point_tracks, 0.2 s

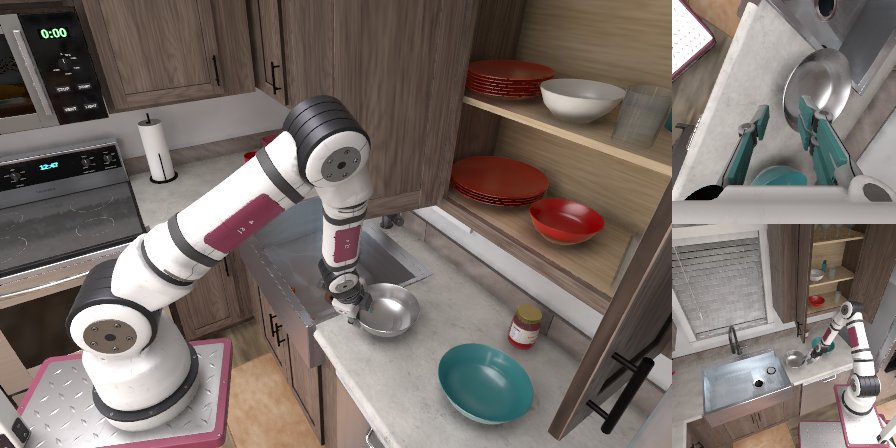R 61 228 1040, 23 54 81, 43 -80 41, 38. Camera 912, -1 -84 -55
0: (349.6, 294.6, 0.942)
1: (354.2, 323.8, 1.028)
2: (363.6, 303.3, 1.051)

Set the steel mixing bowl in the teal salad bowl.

0: (356.6, 300.2, 0.941)
1: (360.6, 328.9, 1.027)
2: (369.8, 308.3, 1.051)
